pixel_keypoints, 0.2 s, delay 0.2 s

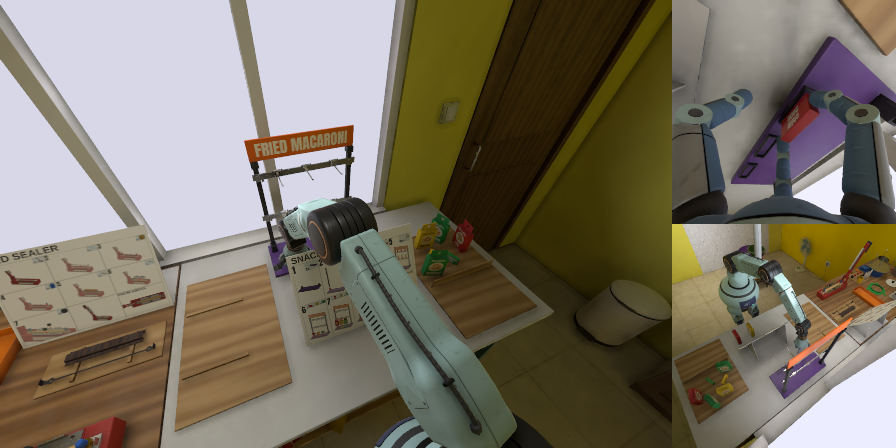R -147 163 954, -6 61 79, -37 -75 55, 71, tips 0 -48 147, 36 20 147, -37 20 147. Base. Camera 1578, 0 -75 -66

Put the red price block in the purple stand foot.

R455531515464572504458549504t500500500i495499499m504499500 B500500500
